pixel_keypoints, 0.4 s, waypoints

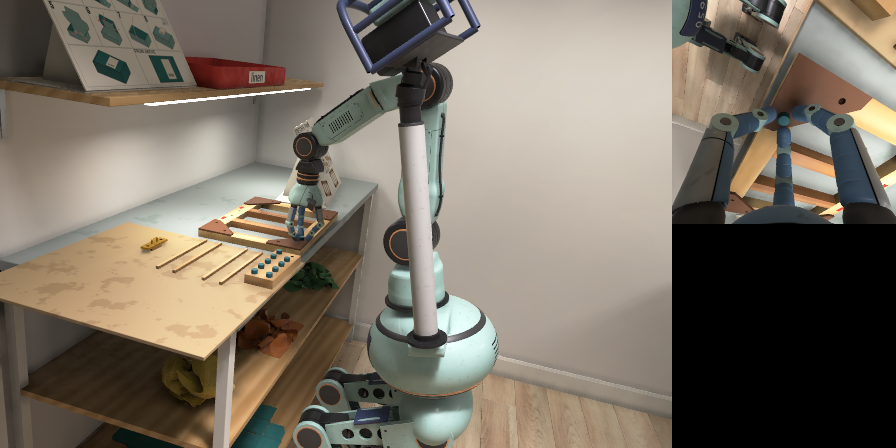R -95 30 1489, -11 95 30, -95 -19 25, 22, tips 0 -19 146, 17 9 147, -16 9 147. Base. Camera 534, 12 -95 -31

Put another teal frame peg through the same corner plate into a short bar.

R469443486472509486455503488i500499500m500500500 B500500500
